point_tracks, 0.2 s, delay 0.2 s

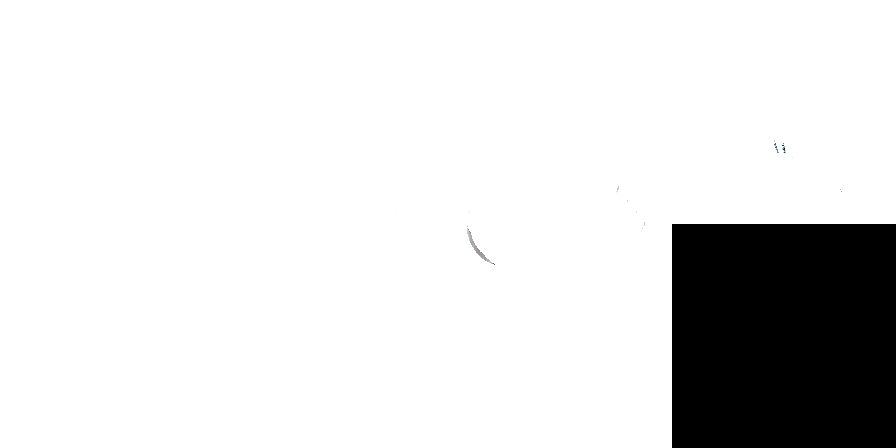R 35 -9 680, -38 -3 92, 71 -65 27, 0. Camera 1763, -13 -58 -81
0: (438.1, 216.5, 0.569)
1: (365.2, 220.3, 0.677)
2: (379.9, 206.6, 0.683)

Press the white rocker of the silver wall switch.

0: (433.1, 211.0, 0.573)
1: (361.1, 216.1, 0.681)
2: (376.7, 201.8, 0.687)
